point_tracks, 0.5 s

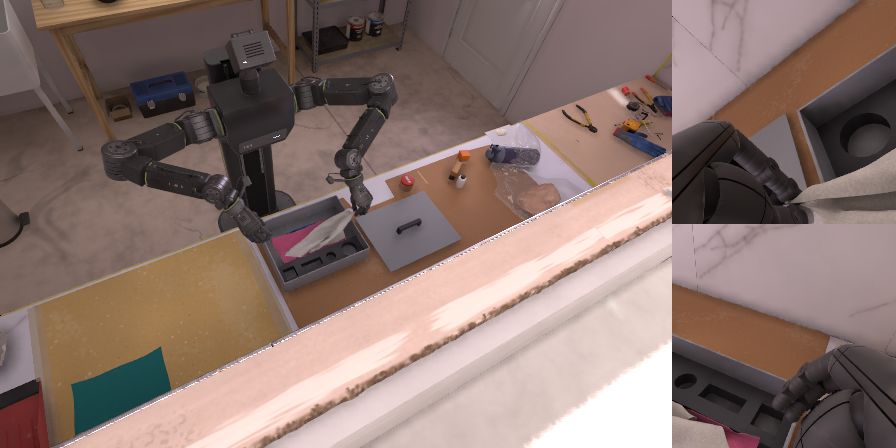R -221 16 1261, 38 30 88, 49 74 -46, 35, tips 12 15 105, 18 63 105, 3 63 105, -10 64 102, -23 65 92. L 74 -40 1411, -9 58 81, -63 -67 40, 0, tips 13 -32 105, 19 -43 106, 3 -42 106, -11 -38 102, -23 -40 92. Base. Camera 1248, 7 -56 -83
0: (242.9, 216.2, 1.156)
1: (261.5, 221.6, 1.274)
2: (268.6, 234.7, 1.248)
3: (0.012, 0.015, 0.105)
4: (0.018, 0.063, 0.105)
5: (0.003, 0.063, 0.105)
6: (-0.010, 0.064, 0.102)
7: (-0.023, 0.065, 0.092)
10: (360.8, 189.7, 1.314)
11: (354.0, 209.7, 1.415)
12: (357.7, 213.4, 1.407)
13: (0.013, -0.032, 0.105)
14: (0.019, -0.043, 0.106)
15: (0.003, -0.042, 0.106)
16: (-0.011, -0.038, 0.102)
17: (-0.023, -0.040, 0.092)
base: (0.000, 0.000, 0.000)

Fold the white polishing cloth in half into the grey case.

0: (242.9, 216.2, 1.156)
1: (261.4, 221.5, 1.274)
2: (268.6, 234.7, 1.248)
7: (-0.023, 0.066, 0.092)
10: (359.9, 183.4, 1.283)
11: (352.5, 204.4, 1.383)
12: (356.1, 208.3, 1.375)
13: (0.014, -0.047, 0.100)
14: (0.017, -0.034, 0.103)
15: (0.004, -0.039, 0.104)
